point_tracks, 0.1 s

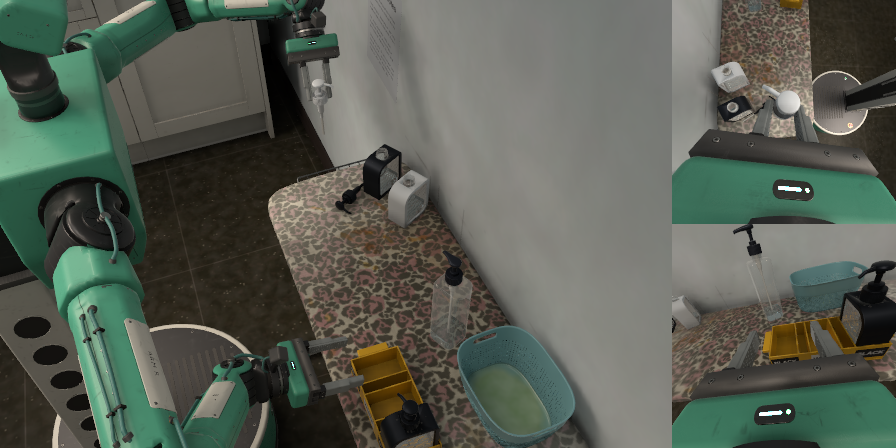R 22 247 1208, 93 -13 33, 33 68 -66, 76. L -37 -284 1465, 15 98 14, -98 16 -7, 31. Base. Camera 1882, -6 -69 -72
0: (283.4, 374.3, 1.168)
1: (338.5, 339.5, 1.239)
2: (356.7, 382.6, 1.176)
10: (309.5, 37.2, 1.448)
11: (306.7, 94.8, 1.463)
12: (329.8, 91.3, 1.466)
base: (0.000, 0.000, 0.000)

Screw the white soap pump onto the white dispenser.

0: (291.1, 349.8, 1.201)
1: (341.7, 315.1, 1.276)
2: (362.3, 354.7, 1.214)
10: (308.5, 34.5, 1.451)
11: (308.3, 91.6, 1.461)
12: (327.1, 88.6, 1.465)
